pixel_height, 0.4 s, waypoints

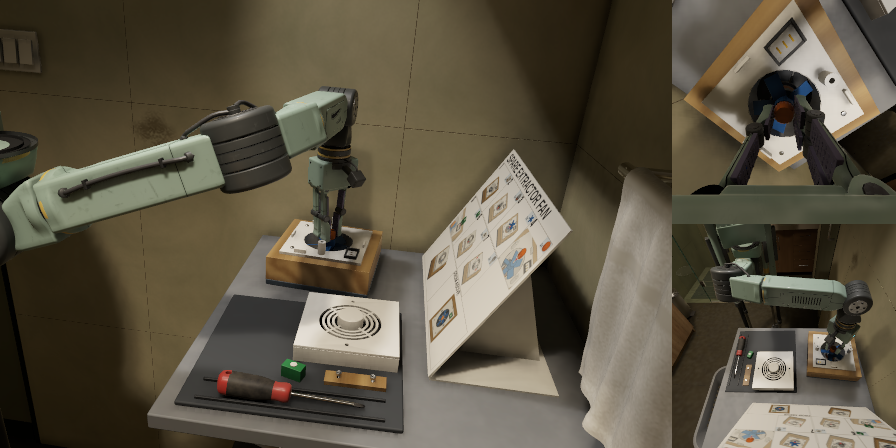R 15 429 995, 0 100 0, -80 1 -60, 25. Base. Camera 522, 3 39 92, 100 -7 0

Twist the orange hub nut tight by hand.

R329227093500523500488 B500500500
